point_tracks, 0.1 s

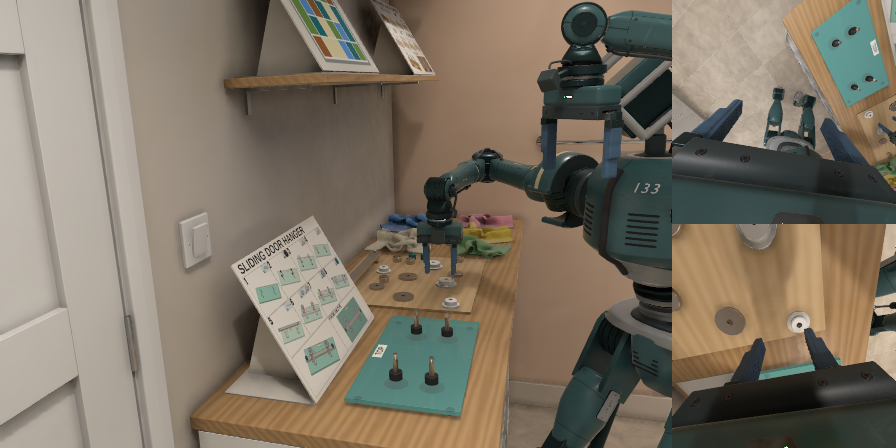R 270 116 1492, 5 98 21, 95 2 -32, 55. L 377 -91 899, 5 97 23, -40 -19 90, 110. Base. Camera 570, -5 -97 -23
0: (438.7, 222.7, 1.466)
1: (424.8, 267.3, 1.504)
2: (454.1, 268.6, 1.480)
10: (580.0, 85.9, 0.872)
11: (546.1, 160.9, 0.958)
12: (610.8, 169.4, 0.841)
base: (0.000, 0.000, 0.000)

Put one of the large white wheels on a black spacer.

0: (436.9, 219.1, 1.519)
1: (423.6, 262.2, 1.557)
2: (451.8, 263.3, 1.533)
10: (579.9, 86.0, 0.872)
11: (546.0, 161.0, 0.958)
12: (610.7, 169.4, 0.841)
